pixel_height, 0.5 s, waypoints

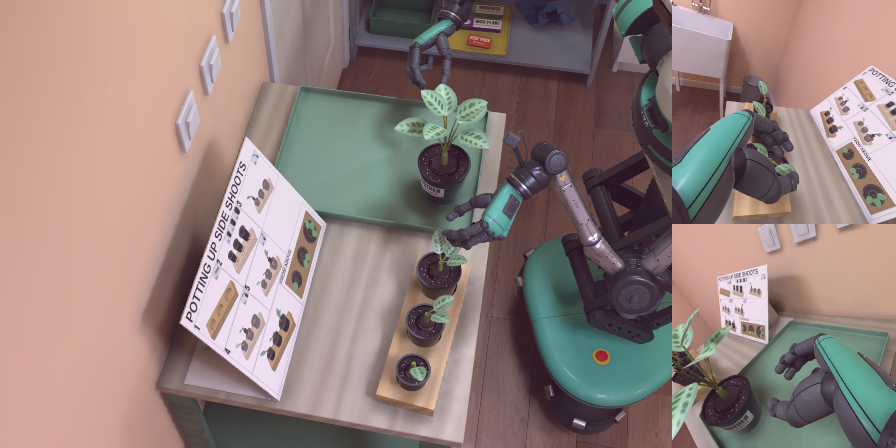R 166 1383 1334, 9 56 -83, -99 -3 -13, 31, tips 15 23 125, 24 69 125, 6 70 126, -10 40 66, -21 39 59. L 178 1374 945, -81 57 11, 13 -1 99, 25, tips 14 -26 124, 24 -67 125, 6 -67 125, -10 -40 65, -22 -39 59. Base. Camera 1561, -3 82 57, 100 3 0

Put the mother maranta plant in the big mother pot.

R431080177500500500501t500500500i500500500r500500500l500500499 L456219226500500500523t500512500i500488500m500488500r500500499l500500500 B500500500
